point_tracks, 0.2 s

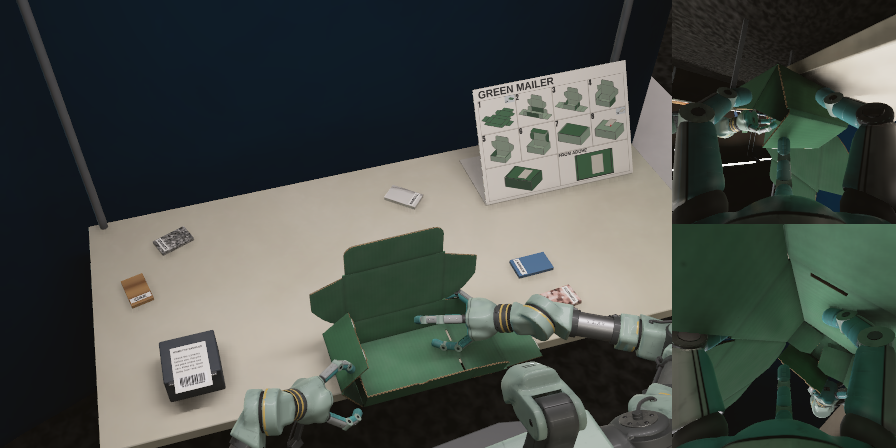R 208 209 1685, -86 8 50, -24 80 -55, 96, tips 0 -56 147, 48 28 147, -49 28 147. L 13 336 1544, 58 3 81, -80 22 57, 81, tips 0 48 146, 42 -24 146, -42 -24 147. Base. Camera 1409, -4 -71 -70
0: (483.7, 317.9, 1.624)
1: (435.4, 296.2, 1.716)
2: (426.2, 342.9, 1.653)
3: (0.000, -0.056, 0.147)
4: (0.048, 0.028, 0.147)
5: (-0.049, 0.028, 0.147)
10: (304.3, 400.9, 1.446)
11: (321.6, 394.0, 1.572)
12: (362.0, 389.2, 1.515)
13: (0.000, 0.048, 0.146)
14: (0.042, -0.024, 0.146)
15: (-0.042, -0.024, 0.147)
base: (0.000, 0.000, 0.000)

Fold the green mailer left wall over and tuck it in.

0: (483.4, 319.3, 1.629)
1: (435.6, 295.1, 1.722)
2: (425.8, 346.3, 1.656)
3: (0.000, -0.055, 0.147)
4: (0.066, 0.028, 0.144)
10: (322.7, 392.9, 1.459)
11: (337.3, 386.3, 1.585)
12: (378.5, 380.9, 1.529)
